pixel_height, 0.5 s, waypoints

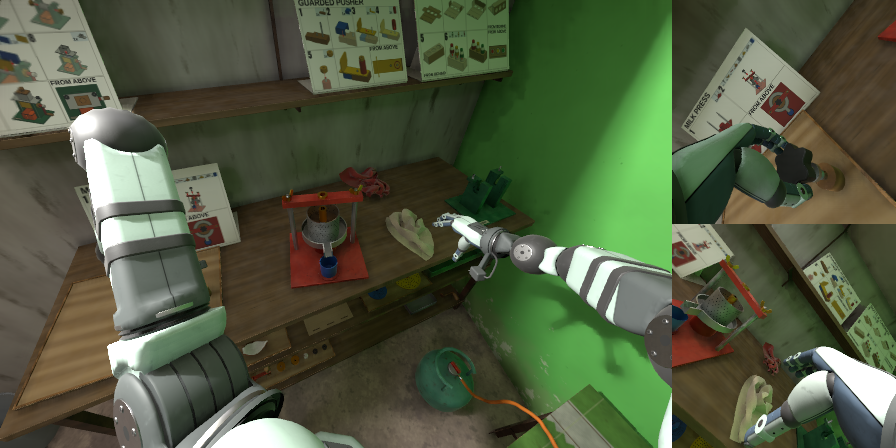R 282 460 420, -16 91 38, -34 -41 85, 81, tips 13 -10 103, 18 89 104, 3 90 105, -11 90 102. L -413 574 399, -2 100 3, 42 3 -91, 46, tips 13 -8 104, 20 -67 105, 6 -67 105, -8 -34 51. Base. Head 37 44. Camera 706, 0 69 72, 100 0 0

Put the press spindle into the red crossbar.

R445239246t500500500 L182264172500500500485t501482498i499510499m500509498r500499497 B500500500
